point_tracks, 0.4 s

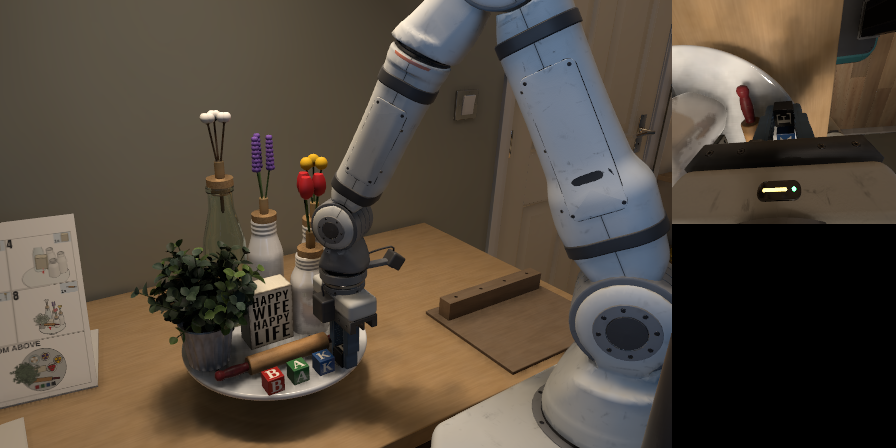R 13 202 828, 2 93 37, 51 31 -80, 25. Base. Camera 591, 0 -93 -37
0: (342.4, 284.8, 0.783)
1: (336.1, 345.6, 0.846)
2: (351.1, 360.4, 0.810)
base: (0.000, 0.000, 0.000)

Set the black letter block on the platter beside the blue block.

0: (342.4, 285.0, 0.783)
1: (333.7, 343.5, 0.852)
2: (353.8, 363.2, 0.804)
